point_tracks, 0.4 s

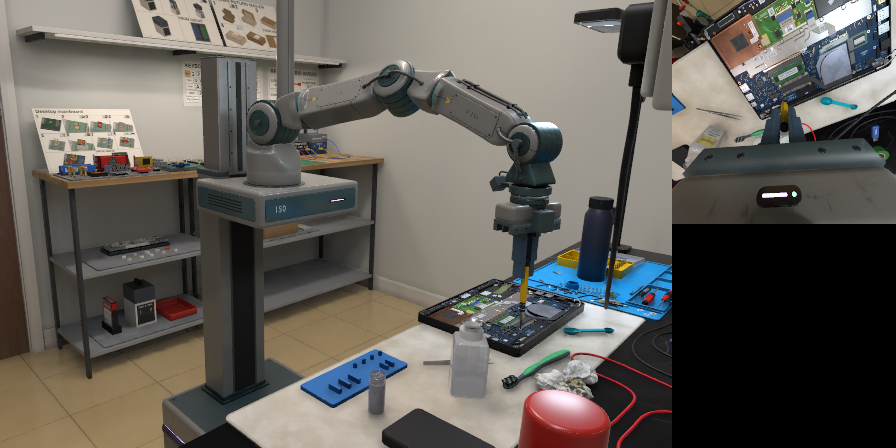R 334 81 916, -1 98 21, 91 -8 41, 10. Base. Camera 409, 2 -97 -23
0: (527.9, 202.3, 0.891)
1: (515.7, 269.6, 0.910)
2: (528.6, 267.6, 0.922)
base: (0.000, 0.000, 0.000)

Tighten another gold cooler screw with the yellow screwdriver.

0: (531.1, 204.1, 0.892)
1: (518.9, 269.4, 0.921)
2: (530.7, 271.0, 0.913)
